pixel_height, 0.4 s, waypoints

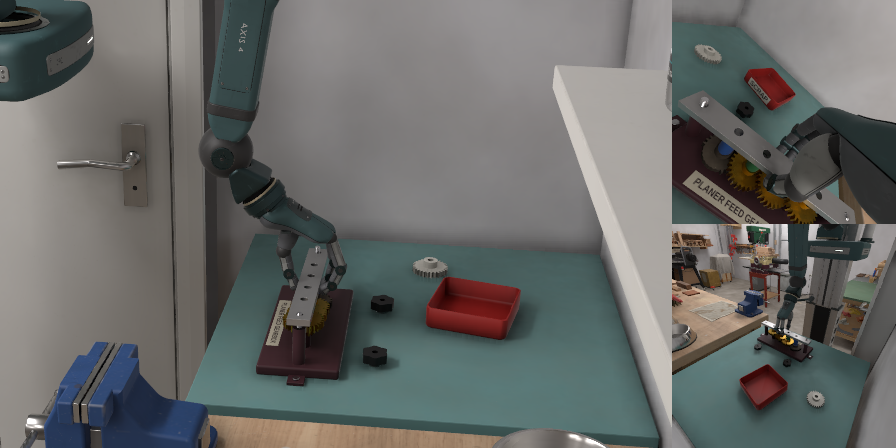R -17 690 1497, 3 100 3, 100 -3 -9, 27, tips 15 25 124, 20 67 125, 4 67 125. Camera 775, 1 37 93, 100 -3 0

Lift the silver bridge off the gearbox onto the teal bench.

R309273098500500500485t502517495i500490497m500494498
